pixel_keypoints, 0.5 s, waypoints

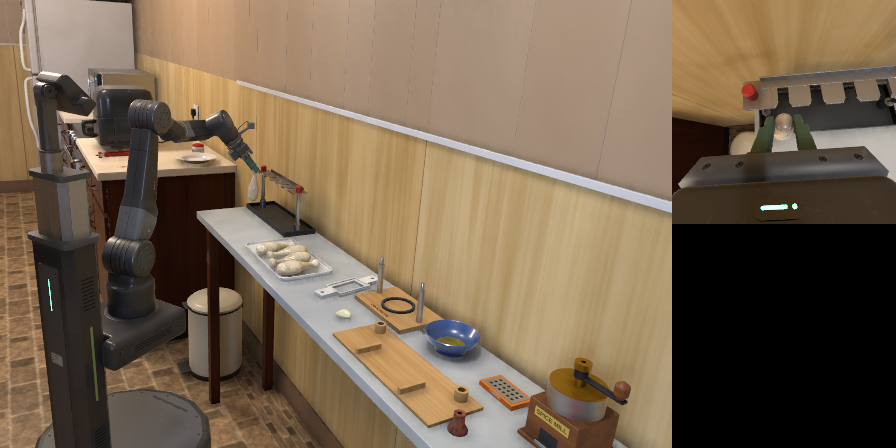R -314 -214 2237, 48 70 53, 48 30 -83, 27. Base. Camera 691, 6 -95 -31

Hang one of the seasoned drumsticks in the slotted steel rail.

R412381513429415509432418513
